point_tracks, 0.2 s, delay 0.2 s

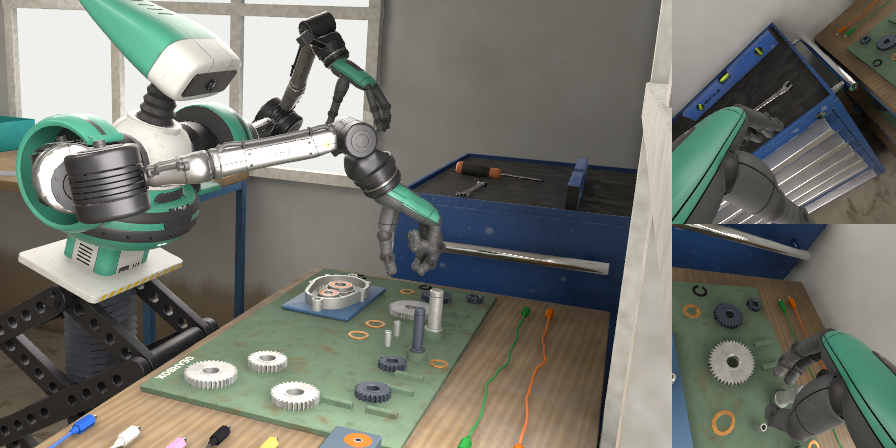R 105 62 1132, -5 97 24, 93 -4 36, 29, tips 15 25 124, 24 69 125, 6 69 125, -10 40 66, -21 39 59. L 41 -214 1601, -5 97 23, -92 -13 37, 96, tips 15 12 123, 21 -106 124, 4 -106 125, -13 -107 122, -28 -104 102. Base. Camera 422, 5 -97 -23
0: (411.0, 185.8, 1.103)
1: (389.9, 265.2, 1.123)
2: (419.5, 263.4, 1.141)
3: (0.015, 0.025, 0.124)
4: (0.024, 0.069, 0.125)
5: (0.006, 0.069, 0.125)
6: (-0.010, 0.040, 0.066)
7: (-0.021, 0.039, 0.059)
10: (357.5, 64.6, 1.574)
11: (329.4, 120.0, 1.623)
12: (380.2, 124.5, 1.580)
13: (0.015, 0.012, 0.123)
14: (0.021, -0.106, 0.124)
15: (0.004, -0.106, 0.125)
16: (-0.013, -0.107, 0.122)
17: (-0.028, -0.104, 0.102)
base: (0.000, 0.000, 0.000)

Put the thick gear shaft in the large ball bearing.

0: (444.3, 192.4, 1.073)
1: (422.8, 274.1, 1.092)
2: (452.1, 271.7, 1.111)
4: (0.024, 0.069, 0.126)
5: (0.006, 0.068, 0.125)
6: (-0.010, 0.041, 0.066)
10: (357.7, 64.7, 1.574)
11: (329.6, 120.2, 1.623)
12: (380.4, 124.7, 1.580)
